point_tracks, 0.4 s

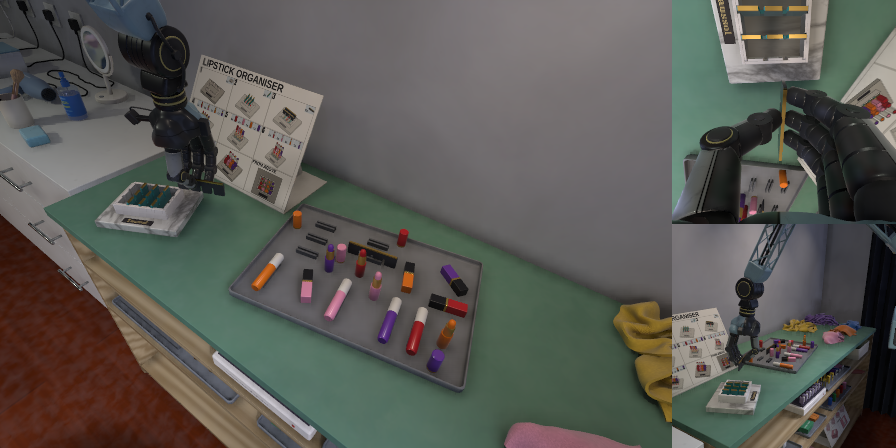R -321 -107 805, -6 69 72, 18 -71 68, 0, tips 0 -14 175, 30 10 177, 0 9 178, -30 9 178. Camera 581, 8 -76 -65
0: (178.3, 128.8, 0.718)
1: (190.1, 178.4, 0.798)
2: (194.2, 172.9, 0.811)
3: (0.000, -0.014, 0.175)
4: (0.030, 0.010, 0.177)
5: (0.000, 0.009, 0.178)
6: (-0.030, 0.009, 0.178)

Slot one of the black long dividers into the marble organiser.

0: (133.6, 122.3, 0.726)
1: (149.4, 172.1, 0.806)
2: (153.7, 166.7, 0.820)
3: (0.000, -0.006, 0.172)
4: (0.030, 0.006, 0.176)
5: (0.000, 0.005, 0.176)
6: (-0.030, 0.005, 0.176)
